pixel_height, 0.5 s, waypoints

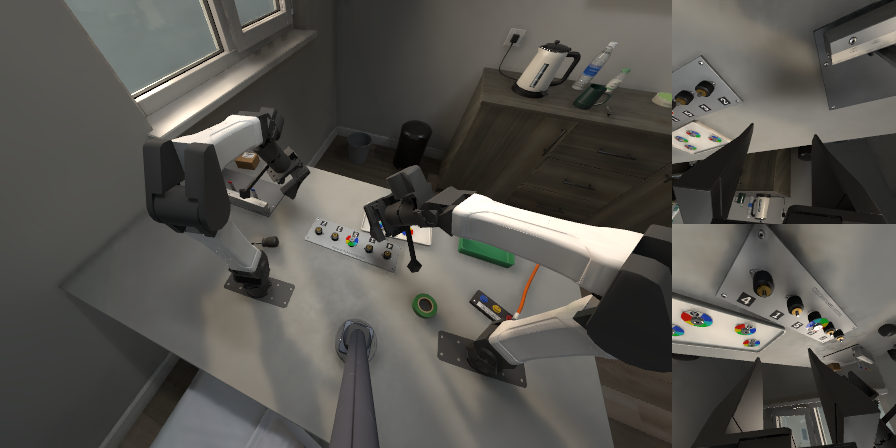R 131 536 354, -34 79 51, -85 -3 -52, 60. L -160 528 511, 32 92 24, -55 -3 84, 75. Camera 635, 0 82 58, 100 0 0

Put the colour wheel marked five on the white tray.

R356231076501496501500
